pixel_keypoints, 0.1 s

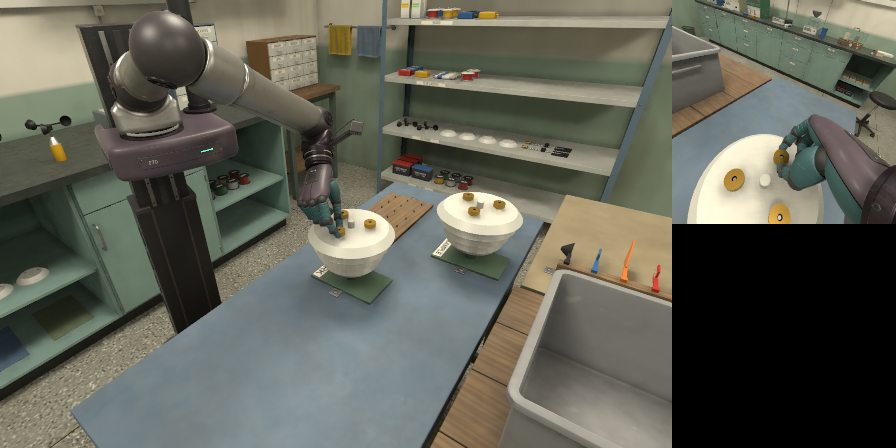R 6 8 789, 41 86 29, -40 46 -79, 6, tips 9 34 123, 17 66 126, 7 45 63, -10 43 56, -22 42 51. Base. Camera 577, -3 -86 -51

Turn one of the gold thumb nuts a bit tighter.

R478430502503503498500509504t518537480i506461479m500500500r500499500l500500500 B500500500
